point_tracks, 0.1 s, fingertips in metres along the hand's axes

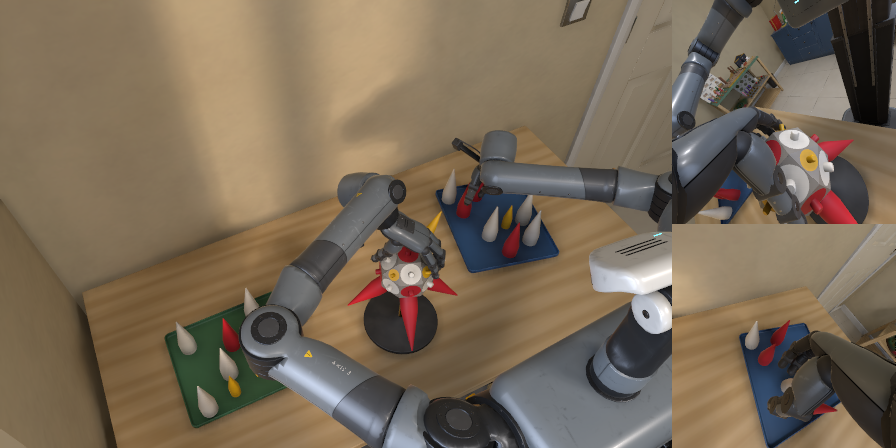R 344 -73 1439, -27 72 64, 57 -42 71, 45, tips 16 16 124, 26 77 125, 6 77 125, -13 40 66. L 152 88 1208, 3 64 77, -99 -11 13, 96, tips 9 23 116, 29 -105 123, 6 -108 125, -18 -102 122. Base. Camera 1253, -3 -62 -78
0: (493.7, 155.6, 1.362)
1: (467.3, 198.8, 1.416)
2: (477.6, 188.8, 1.462)
3 thumb: (0.016, 0.016, 0.124)
4 index: (0.026, 0.077, 0.125)
5 middle: (0.006, 0.077, 0.125)
6 ring: (-0.013, 0.040, 0.066)
10: (411.7, 228.8, 1.116)
11: (379.9, 261.4, 1.215)
12: (435.2, 268.2, 1.200)
13 thumb: (0.009, 0.023, 0.116)
14 index: (0.029, -0.105, 0.123)
15 middle: (0.006, -0.108, 0.125)
16 ring: (-0.018, -0.102, 0.122)
base: (0.000, 0.000, 0.000)

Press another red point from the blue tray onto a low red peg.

0: (483.3, 144.1, 1.375)
1: (466.3, 187.5, 1.446)
2: (476.9, 173.4, 1.483)
5 middle: (0.006, 0.078, 0.125)
6 ring: (-0.013, 0.040, 0.067)
10: (412.0, 224.9, 1.106)
11: (380.1, 258.2, 1.206)
12: (435.8, 264.8, 1.191)
13 thumb: (0.009, 0.025, 0.114)
14 index: (0.029, -0.107, 0.123)
15 middle: (0.006, -0.111, 0.123)
16 ring: (-0.018, -0.106, 0.121)
